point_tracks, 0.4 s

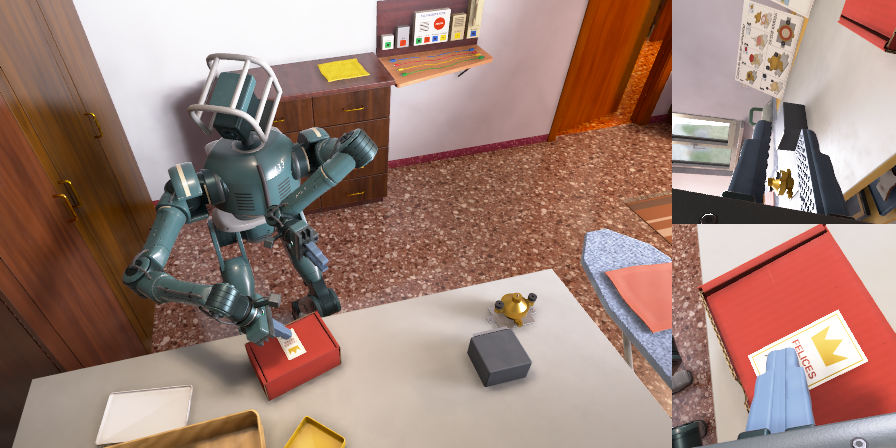R -123 269 1133, 59 50 63, 24 64 -73, 0. L -35 105 1221, 62 60 -50, -3 66 75, 20. Base. Camera 1836, -5 -75 -66
0: (250.2, 314.2, 1.058)
1: (284.2, 329.3, 1.140)
2: (285.5, 335.9, 1.126)
10: (295.5, 234.6, 1.281)
11: (321.7, 267.0, 1.236)
12: (321.8, 258.0, 1.205)
base: (0.000, 0.000, 0.000)

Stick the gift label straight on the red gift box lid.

0: (250.7, 316.7, 1.068)
1: (284.3, 331.1, 1.152)
2: (285.7, 338.3, 1.136)
10: (295.1, 234.8, 1.279)
11: (321.4, 272.8, 1.255)
12: (321.7, 251.9, 1.184)
